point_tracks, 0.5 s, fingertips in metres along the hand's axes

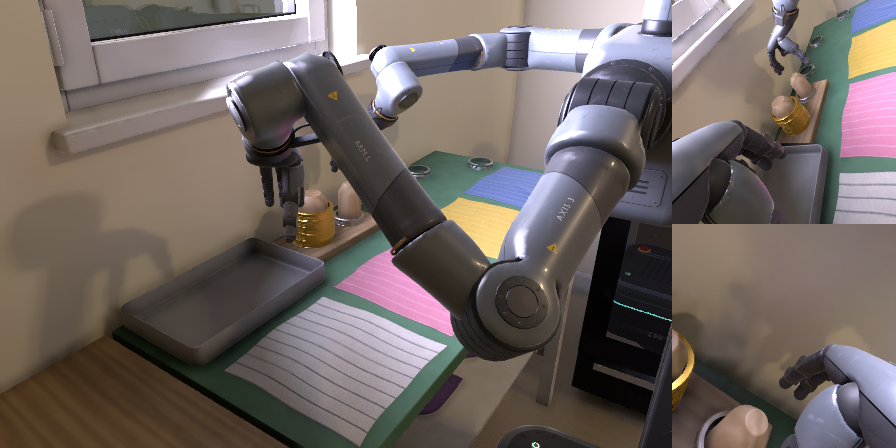R 42 -120 1235, 2 89 45, -73 -29 62, 88, tips 16 -6 124, 28 98 125, 6 99 125, -13 40 66. L -67 -13 820, 3 90 44, 5 44 -90, 96, tips 17 13 122, 29 -106 123, 6 -107 125, -18 -107 121. Base. Camera 1344, -3 -90 -43
0: (354.0, 116.0, 1.182)
1: (372.8, 174.8, 1.202)
2: (336.4, 163.5, 1.268)
3 thumb: (0.016, -0.006, 0.124)
4 index: (0.028, 0.098, 0.125)
5 middle: (0.006, 0.099, 0.125)
6 ring: (-0.013, 0.040, 0.066)
10: (284.2, 135.5, 0.768)
11: (288.8, 231.9, 0.768)
12: (290.8, 198.6, 0.873)
13 thumb: (0.017, 0.013, 0.122)
14 index: (0.029, -0.106, 0.123)
15 middle: (0.006, -0.107, 0.125)
16 ring: (-0.018, -0.107, 0.121)
base: (0.000, 0.000, 0.000)

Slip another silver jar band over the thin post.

0: (387.5, 106.7, 1.249)
1: (402.2, 163.4, 1.264)
2: (370.9, 151.5, 1.341)
3 thumb: (0.017, -0.005, 0.124)
5 middle: (0.006, 0.098, 0.125)
6 ring: (-0.013, 0.040, 0.067)
10: (284.6, 135.1, 0.768)
11: (289.1, 231.4, 0.769)
12: (291.0, 198.3, 0.873)
